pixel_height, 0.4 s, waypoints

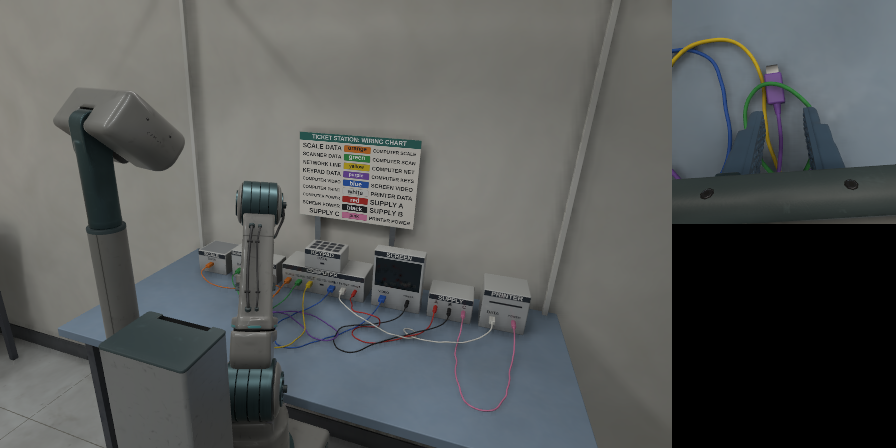R -217 657 1034, 3 86 -50, -100 4 0, 31. Base. Camera 701, 1 33 94, 100 -3 0

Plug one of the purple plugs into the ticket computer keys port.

R254310055499500504500 B500500500
